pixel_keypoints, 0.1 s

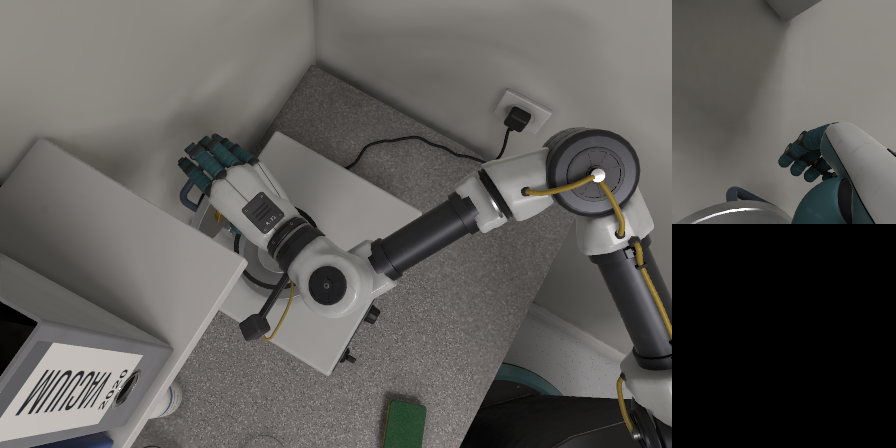R -165 -53 769, -54 -34 77, -47 -64 -61, 60, tips 15 12 125, 21 87 126, 4 86 125, -12 87 122, -28 89 109. Camera 1121, 1 -26 -97

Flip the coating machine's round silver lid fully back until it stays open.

R398468504379456504339390499t499499500i500500500m500500500r500500500l500500500
